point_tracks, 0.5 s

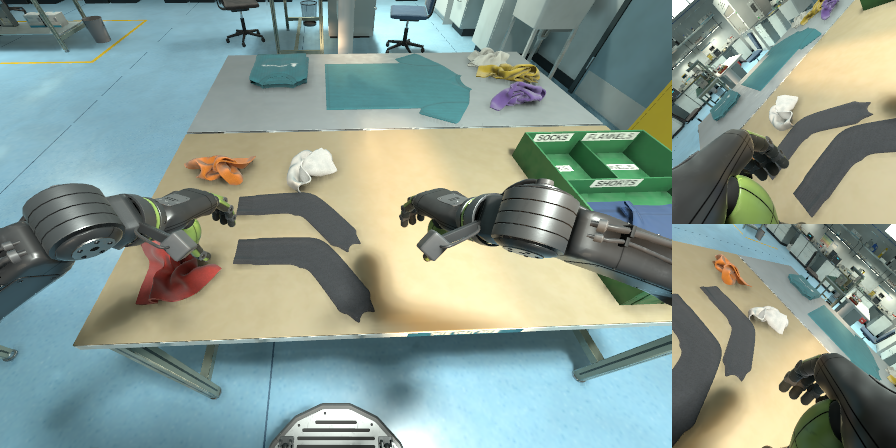R 147 24 508, -5 54 84, -34 -80 50, 60, tips 15 10 124, 21 84 125, 4 84 125, -13 84 121, -28 87 109. L -215 24 510, 4 54 84, -34 80 -50, 60, tips 15 -9 124, 21 -84 125, 4 -84 125, -13 -85 122, -28 -87 109. Base. Head 0 50. Camera 1424, 0 -64 -77
0: (440.9, 194.4, 0.407)
1: (428.0, 255.2, 0.488)
2: (406.5, 218.9, 0.528)
3: (0.015, 0.010, 0.124)
4: (0.021, 0.084, 0.125)
5: (0.004, 0.084, 0.125)
6: (-0.013, 0.084, 0.121)
7: (-0.028, 0.087, 0.109)
10: (183.3, 194.6, 0.409)
11: (203.5, 254.9, 0.490)
12: (227.6, 218.6, 0.529)
13: (0.015, -0.009, 0.124)
14: (0.021, -0.084, 0.125)
15: (0.004, -0.084, 0.125)
16: (-0.013, -0.085, 0.122)
17: (-0.028, -0.087, 0.109)
base: (0.000, 0.000, 0.000)
head: (0.001, 0.872)

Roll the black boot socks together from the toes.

0: (441.5, 194.6, 0.407)
1: (428.4, 255.4, 0.488)
2: (406.9, 219.1, 0.527)
7: (-0.028, 0.086, 0.109)
10: (183.7, 194.6, 0.408)
11: (203.9, 255.0, 0.489)
12: (227.9, 218.6, 0.529)
base: (0.001, 0.065, -0.001)
head: (0.000, 0.872)
